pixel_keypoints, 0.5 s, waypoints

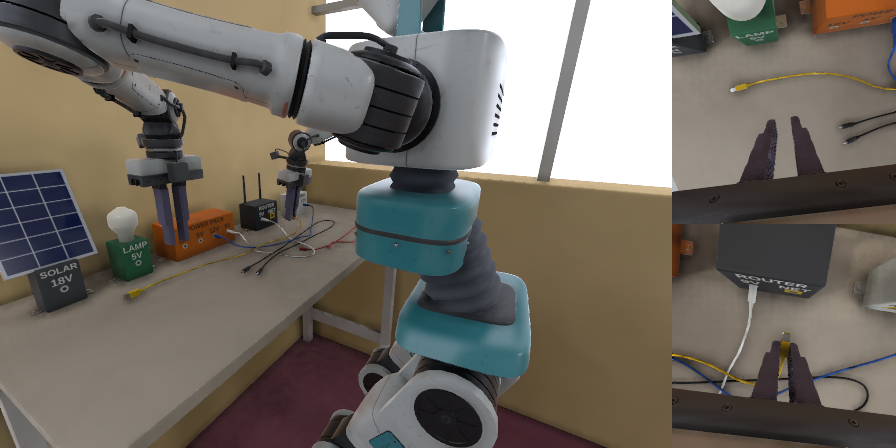R -158 -28 1071, -17 91 38, 49 -26 83, 11. L -338 27 655, -2 95 30, 49 -26 84, 21. Base. Camera 352, 2 -95 -30

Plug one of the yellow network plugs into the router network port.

R448437521443487525447485516 L333434500350513500332522500 B500500500
